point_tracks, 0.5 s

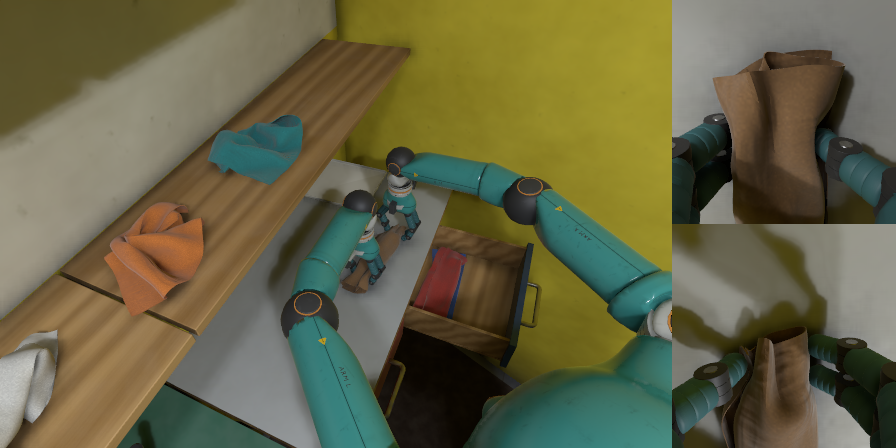R 173 18 1117, 8 71 70, 84 33 -43, 40, tips 0 -34 146, 12 23 147, -12 23 147. L 68 125 1023, 7 69 72, -80 -38 45, 32, tips 0 26 146, 12 -22 147, -12 -23 147. Base. Camera 1659, -7 -70 -71
0: (398.5, 197.1, 1.033)
1: (387.5, 226.0, 1.130)
2: (406.9, 233.2, 1.105)
3: (0.000, -0.034, 0.146)
4: (0.012, 0.023, 0.147)
5: (-0.012, 0.023, 0.147)
10: (360.3, 240.8, 0.937)
11: (353.3, 267.6, 1.035)
12: (370.2, 276.5, 1.011)
13: (0.000, 0.026, 0.146)
14: (0.012, -0.022, 0.147)
15: (-0.012, -0.023, 0.147)
base: (0.000, 0.000, 0.000)

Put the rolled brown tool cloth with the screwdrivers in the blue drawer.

0: (400.0, 197.7, 1.032)
1: (392.0, 227.8, 1.125)
2: (405.4, 232.7, 1.107)
3: (0.000, -0.024, 0.146)
4: (0.012, 0.014, 0.147)
5: (-0.012, 0.013, 0.147)
10: (360.0, 241.3, 0.939)
11: (356.3, 269.7, 1.032)
12: (366.4, 275.0, 1.018)
13: (0.000, 0.024, 0.145)
14: (0.012, -0.012, 0.147)
15: (-0.012, -0.014, 0.147)
